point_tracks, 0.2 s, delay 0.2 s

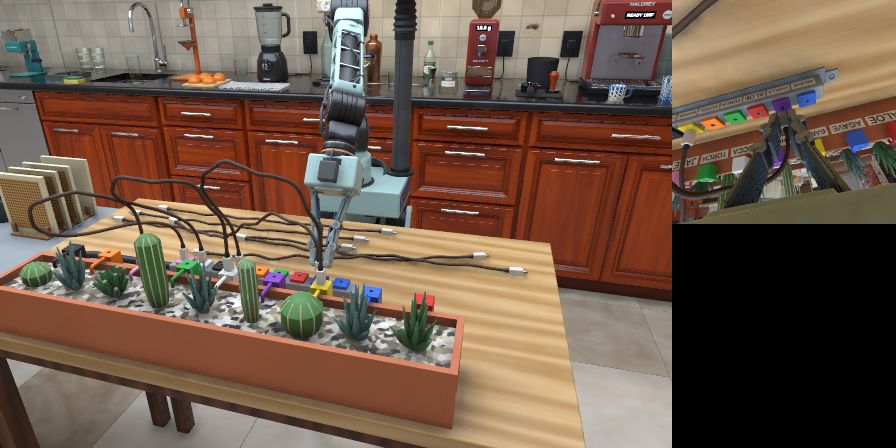R -26 58 893, -15 98 -15, 96 11 -27, 12. Base. Camera 508, -2 -91 -42
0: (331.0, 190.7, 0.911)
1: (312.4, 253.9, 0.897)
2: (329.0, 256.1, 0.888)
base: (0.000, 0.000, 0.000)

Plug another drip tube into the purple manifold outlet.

0: (331.5, 194.2, 0.913)
1: (314.0, 257.4, 0.900)
2: (328.0, 259.4, 0.892)
